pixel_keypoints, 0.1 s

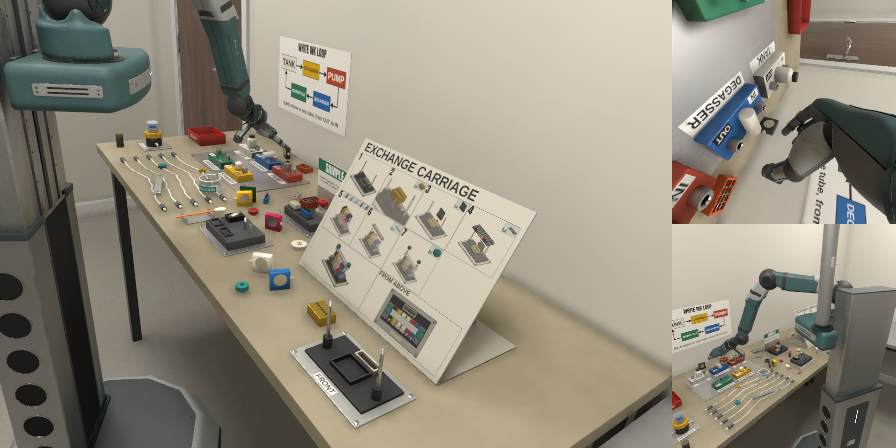R -182 -267 1643, 68 51 53, -36 -40 84, 36, tips 15 12 124, 15 82 125, 6 44 74. Base. Camera 541, 7 -90 -42

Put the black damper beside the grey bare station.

R420339530449376528444368532t500500500i500500500m500500500
